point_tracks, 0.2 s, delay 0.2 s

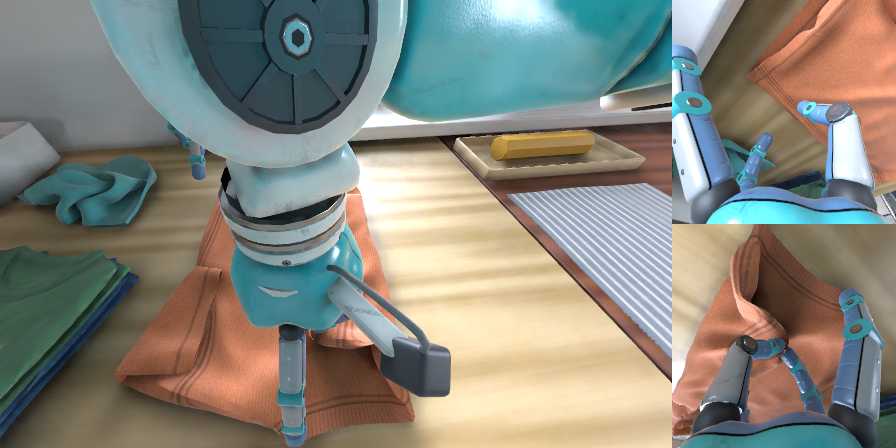R -25 91 222, 0 72 70, -100 -3 3, 0, tips 0 -8 120, 76 0 121, 0 5 119, -76 0 122. L -190 -124 386, -1 71 70, 99 -8 10, 43, tips 0 28 123, 96 0 109, 0 -28 123, -96 0 109. Base. Head -8 45. Camera 254, 0 -71 -71
0: (291.8, 232.4, 0.138)
1: (318.6, 322.2, 0.222)
2: (297.1, 321.4, 0.222)
3: (0.000, -0.008, 0.120)
4: (0.076, 0.000, 0.121)
5: (0.000, 0.005, 0.119)
6: (-0.076, 0.000, 0.122)
10: (184.9, 56.4, 0.302)
11: (237.4, 144.8, 0.389)
12: (196.4, 146.9, 0.383)
13: (0.000, 0.028, 0.123)
14: (0.096, 0.000, 0.109)
15: (0.000, -0.028, 0.123)
16: (-0.096, 0.000, 0.109)
base: (0.000, 0.000, 0.000)
head: (-0.140, 0.785)

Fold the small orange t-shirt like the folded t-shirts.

0: (289.7, 236.2, 0.140)
1: (317.0, 323.7, 0.224)
2: (295.7, 322.9, 0.224)
3: (0.000, 0.016, 0.100)
4: (0.075, 0.000, 0.121)
5: (0.000, -0.026, 0.089)
6: (-0.077, 0.000, 0.121)
10: (185.0, 56.4, 0.302)
11: (237.5, 144.8, 0.389)
12: (196.4, 146.8, 0.383)
14: (0.095, 0.000, 0.109)
15: (0.000, -0.029, 0.123)
head: (-0.142, 0.783)
